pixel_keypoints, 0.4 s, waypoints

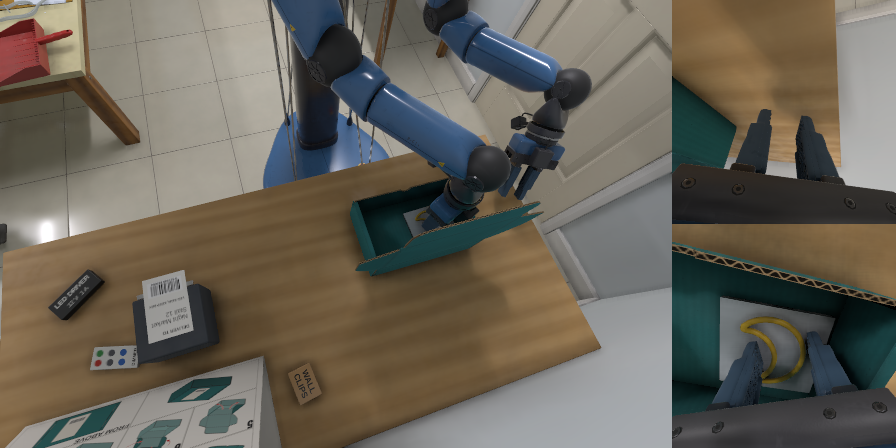R 229 -10 742, -6 35 93, 76 -59 27, 47. L 403 -75 751, -18 82 55, 98 19 3, 28. Base. Camera 699, 6 -35 -93

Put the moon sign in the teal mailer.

R630443437594495446615468448 L701375500 B500500500
